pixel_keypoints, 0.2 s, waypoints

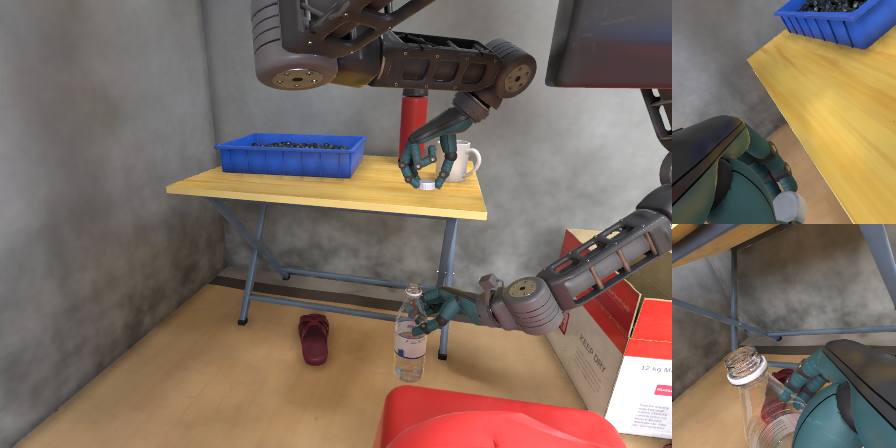R 159 195 782, -81 55 21, 0 -35 94, 53, tips 15 20 124, 21 87 126, 4 88 125, -13 83 122. L 172 -81 735, 0 94 35, 95 11 -30, 23, tips 15 -28 124, 24 -66 125, 6 -67 125, -10 -43 55. Base. Camera 740, 0 -94 -34

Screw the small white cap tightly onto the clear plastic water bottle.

R631572476577628497575605479t502533489i499480499m500487498r501497500 L589356474591455480575455468t501481494i499508498m500510496r500501501 B500500500
